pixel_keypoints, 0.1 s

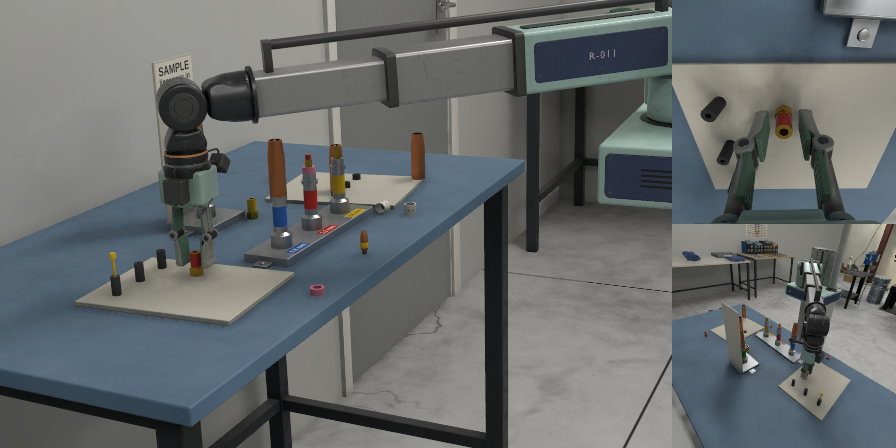R -209 47 1618, 5 96 29, 93 6 -37, 30. Camera 1388, -5 -95 -29

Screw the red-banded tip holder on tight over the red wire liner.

R352429500351545497367546502
